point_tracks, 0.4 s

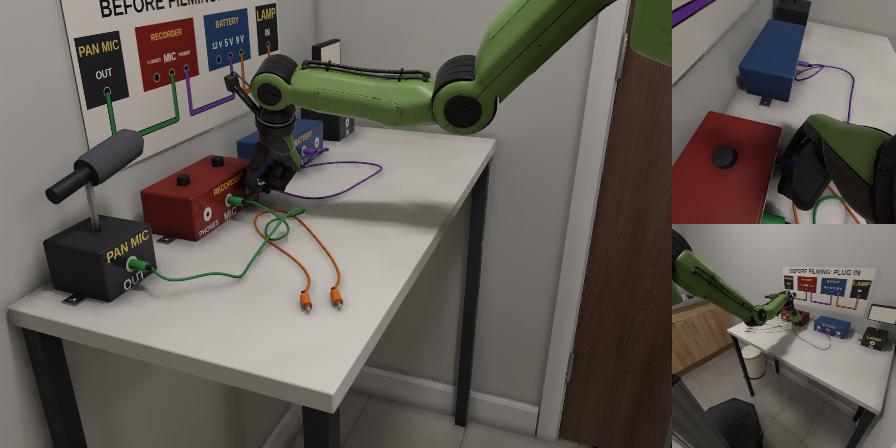R -144 -52 1082, -47 86 20, 48 6 88, 0, tips 14 39 104, 18 58 107, 6 45 63, -10 43 56. Base. Camera 419, -2 -91 -41
0: (284.0, 132.8, 1.058)
1: (249.6, 192.9, 1.073)
2: (256.4, 194.1, 1.091)
3: (0.014, 0.039, 0.104)
4: (0.018, 0.058, 0.107)
5: (0.006, 0.045, 0.063)
6: (-0.010, 0.043, 0.056)
base: (0.000, 0.000, 0.000)

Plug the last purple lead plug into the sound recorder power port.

0: (279.2, 132.6, 1.060)
1: (244.5, 192.3, 1.075)
2: (251.3, 193.5, 1.093)
3: (0.021, 0.058, 0.091)
4: (0.023, 0.039, 0.094)
base: (0.000, 0.000, -0.001)
